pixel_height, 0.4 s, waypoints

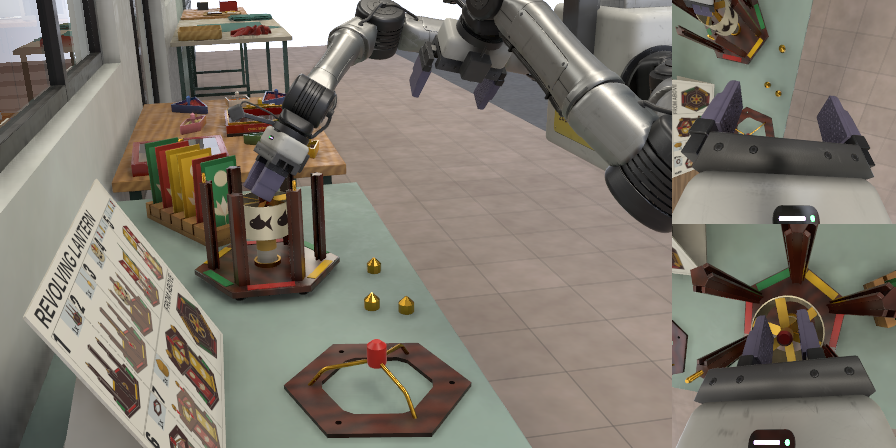R -146 383 1236, -53 81 -24, -41 0 91, 32. L 161 198 1099, -31 81 49, 95 24 20, 94. Base. Camera 548, -1 35 94, 100 3 0

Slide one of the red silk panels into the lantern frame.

R254127271500500500507 L448088350 B500500500
